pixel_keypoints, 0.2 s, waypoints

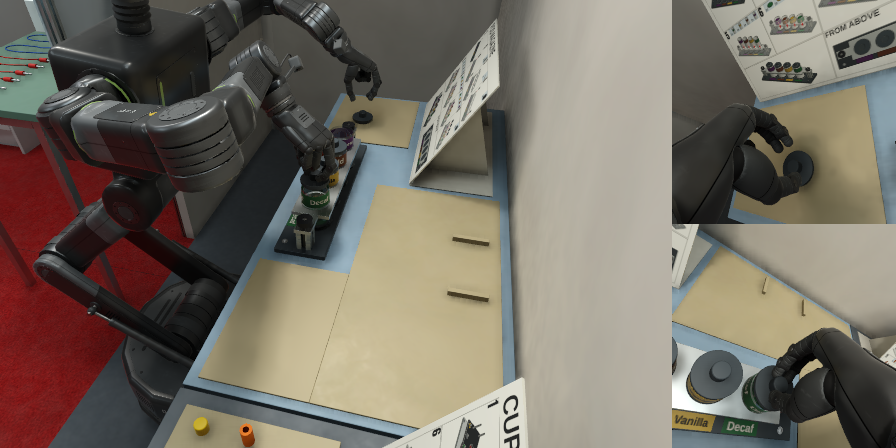R -41 -104 937, 1 76 65, 88 31 -37, 14, tips 15 31 124, 24 59 126, 6 61 125, -10 43 56, -22 41 51. L 69 -347 1291, 0 77 64, -97 17 -20, 32, tips 15 -23 124, 23 -70 125, 6 -70 125, -10 -41 66, -22 -39 60. Base. Camera 660, 0 -76 -65

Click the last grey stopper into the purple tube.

R476337500474418497483422502t501512497i499493498m500495498r500499501l501500501 L528251527518316526533313525t500500500i500499500m500500500r500500500l500500500 B500500500
